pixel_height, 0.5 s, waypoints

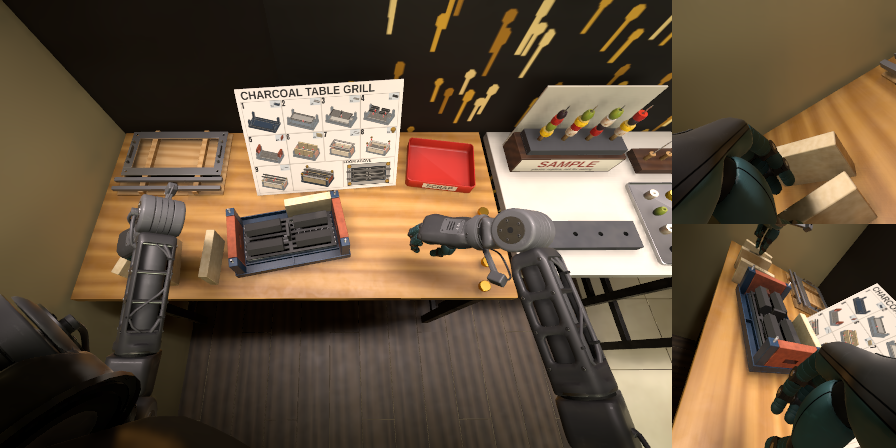R 203 662 231, 0 100 2, -90 -1 44, 20, tips 15 29 124, 24 65 125, 6 64 125, -10 40 66. L -438 714 246, -3 100 -1, 99 3 13, 33, tips 15 -23 124, 23 -71 126, 6 -71 125, -10 -40 66. Base. Head 35 66. Camera 824, 0 91 40, 100 0 0

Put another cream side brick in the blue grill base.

R425248163500500500499t500500500i500500500m499500500r500500500 L162253076500500501501t501501500i500499500m500499500r500500500 B500500500
